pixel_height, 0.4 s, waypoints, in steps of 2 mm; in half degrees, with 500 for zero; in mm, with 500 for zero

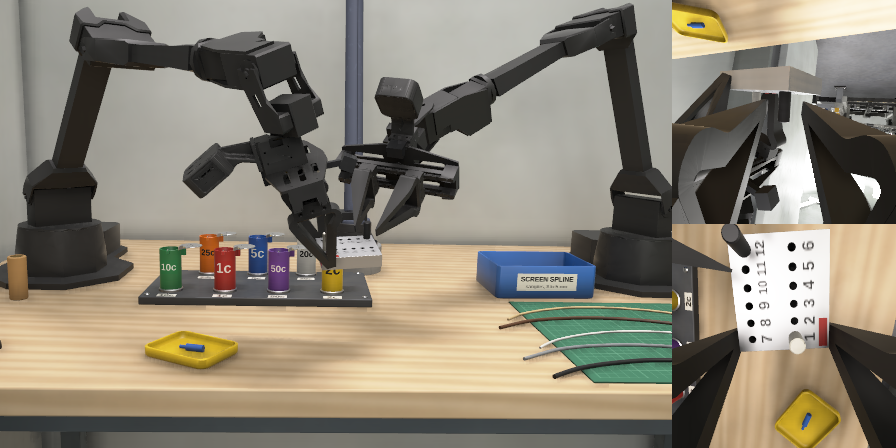R -13 139 696, 27 93 25, 17 21 -96, 55. L 40 113 724, -39 55 -74, 90 9 -42, 24. Camera 1106, 0 16 99, 100 -2 0

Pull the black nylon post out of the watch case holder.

R321247483500500500495 L366222496
